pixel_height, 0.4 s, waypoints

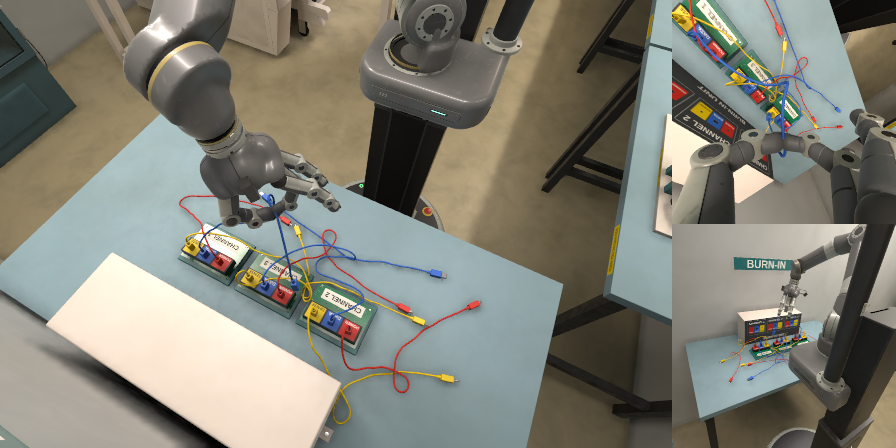R -95 529 312, 24 97 -5, 90 -20 39, 0, tips 0 -11 157, 30 95 176, 0 5 159, -30 94 176. Base. Camera 839, 1 87 49, 100 -1 0

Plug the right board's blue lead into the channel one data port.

R273206324500500500500t500518488i500500500m500472479r500500500 B500500499
